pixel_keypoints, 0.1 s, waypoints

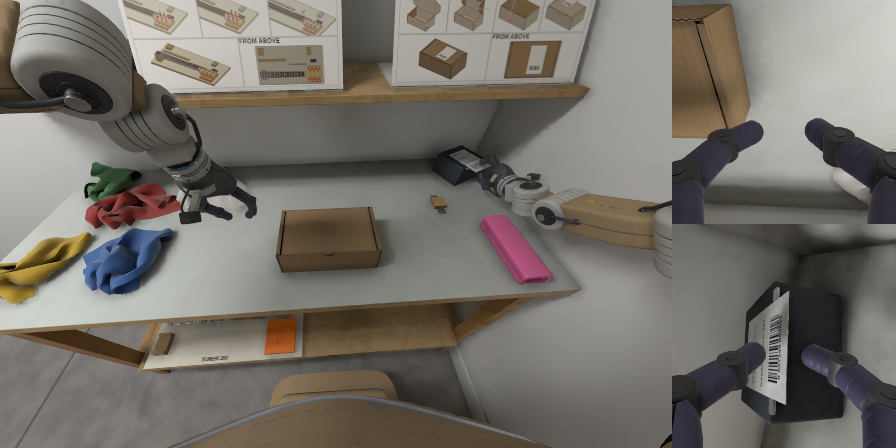R 475 -178 729, 9 -50 86, 18 86 48, 24, tips 0 -21 146, 0 20 146. L -211 -21 480, 8 45 89, -100 9 4, 28, tips 0 22 146, 0 -22 147. Base. Head -3 49. Camera 1311, 0 -66 -76

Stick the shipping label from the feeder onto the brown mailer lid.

R663433507645402503642427509t500500500i500500500 L368432500392486499411483500t500500500i500500499 B500500500
